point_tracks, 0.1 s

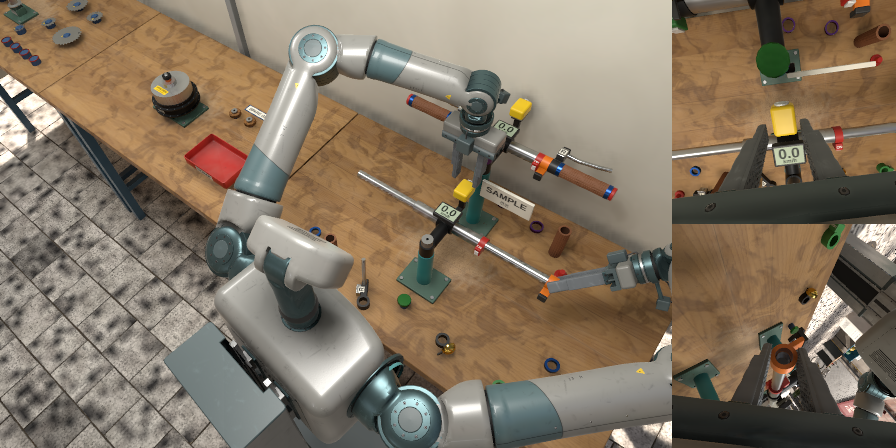R 501 139 1202, -78 26 56, -55 14 -82, 34. L 311 -113 1255, 10 57 82, 77 48 -42, 44. Base. Camera 1279, -9 -57 -82
0: (611.4, 273.1, 1.134)
1: (557.0, 281.1, 1.224)
2: (552.1, 286.6, 1.180)
10: (471.5, 140.6, 1.156)
11: (477.5, 181.4, 1.241)
12: (454.1, 169.7, 1.268)
base: (0.000, 0.000, 0.000)

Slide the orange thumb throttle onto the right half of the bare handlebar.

0: (606.0, 269.9, 1.139)
1: (551.7, 278.6, 1.225)
2: (547.7, 283.0, 1.189)
10: (471.5, 140.6, 1.156)
11: (477.6, 181.5, 1.241)
12: (454.1, 169.7, 1.268)
base: (0.000, 0.000, -0.001)
